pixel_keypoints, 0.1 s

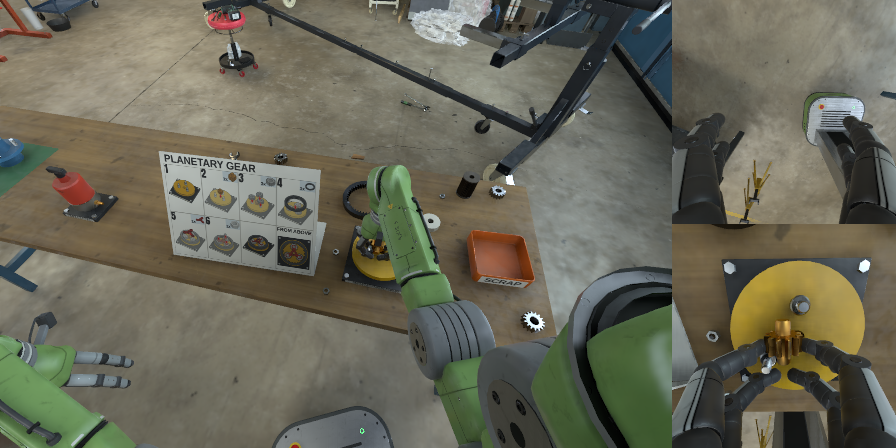R 109 74 813, 0 60 80, 98 17 -13, 32, tips 18 -24 146, 18 24 146, -18 11 142, -18 -11 142. L -479 301 568, 0 61 80, 97 -18 14, 126, tips 18 74 147, 18 -74 147, -18 -74 147, -18 74 147. Base. Head -13 53. Camera 761, 0 -60 -80

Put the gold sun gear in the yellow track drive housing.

R544496492532535492545538494t500515496i500479493m500493498r500507498 L197714499289720500205750500 B500500500
